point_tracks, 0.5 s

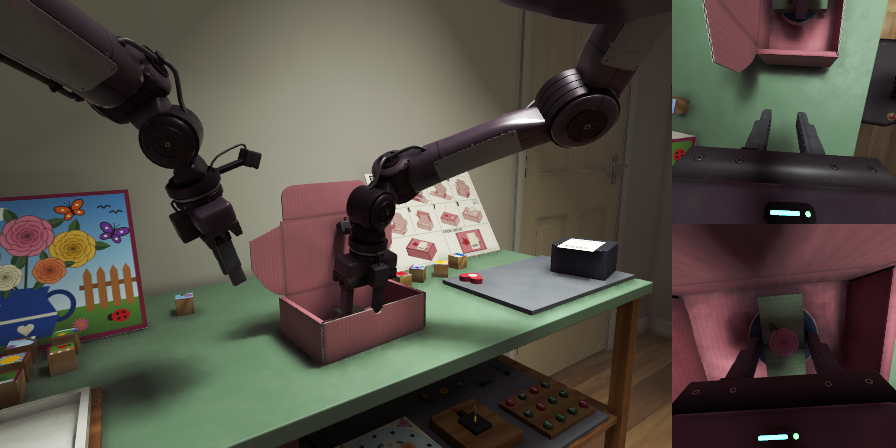R 48 169 740, -6 95 31, 83 -13 54, 59. L -154 69 586, 22 85 48, 56 29 -78, 31. Base. Camera 323, -3 -98 -17
0: (365.8, 254.0, 0.702)
1: (343.2, 318.7, 0.718)
2: (376.8, 308.2, 0.761)
10: (199.8, 198.1, 0.529)
11: (237.4, 276.1, 0.566)
12: (225.3, 263.0, 0.606)
base: (0.000, 0.000, 0.000)

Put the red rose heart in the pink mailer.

0: (366.0, 241.5, 0.698)
1: (343.3, 306.8, 0.714)
2: (377.0, 296.9, 0.756)
10: (200.0, 198.1, 0.529)
11: (237.4, 276.1, 0.566)
12: (225.4, 263.0, 0.606)
